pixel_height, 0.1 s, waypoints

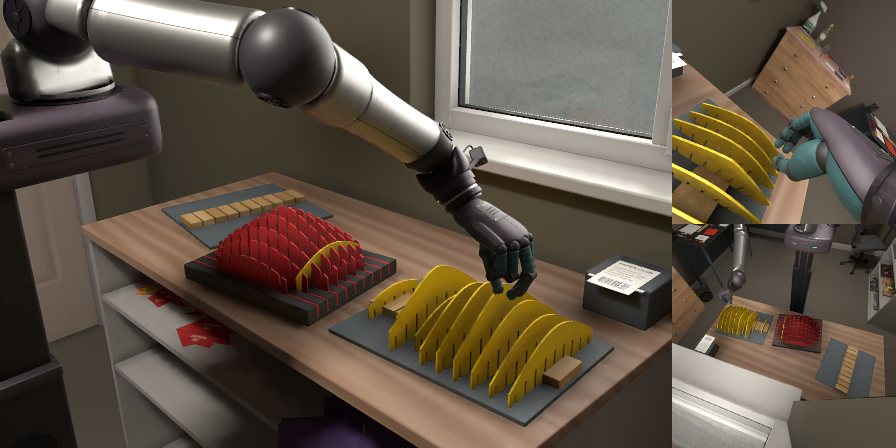R 231 477 930, 7 100 -5, 77 -9 -64, 10, tips 15 34 125, 23 59 125, 6 59 125, -10 40 66, -21 39 60. Base. Camera 632, -1 37 93, 100 4 0

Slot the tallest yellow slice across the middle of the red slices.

R506286156500500500501t500500500i500499500m500499500r500500499l499500500 B500501500
